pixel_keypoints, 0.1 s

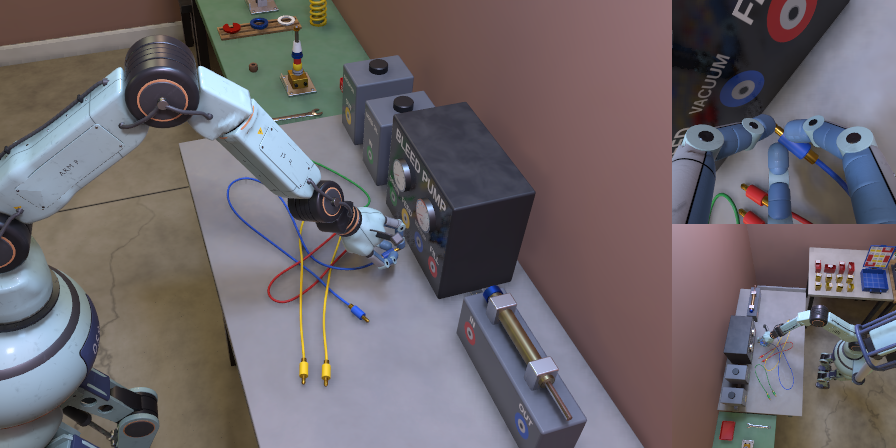R 112 51 1432, 58 36 73, -69 69 21, 13, tips 0 -17 147, 9 4 143, -16 3 143. Base. Camera 1931, 1 -72 -70

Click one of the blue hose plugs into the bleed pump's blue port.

R519514506559538505552548504t500501499i489497494m512500495 B500500500
